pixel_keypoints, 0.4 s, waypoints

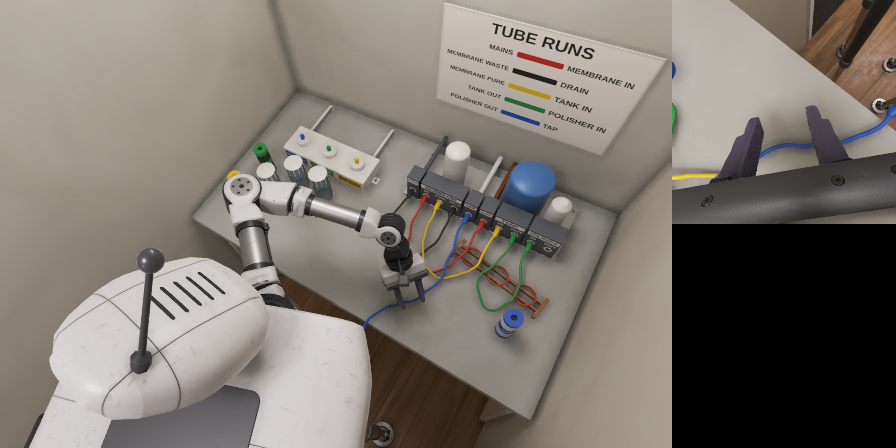R 199 200 1097, 31 83 46, -93 37 -4, 44. Base. Camera 1993, -15 -46 -87

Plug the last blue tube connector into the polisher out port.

R544576500553634493530629508 B500500500
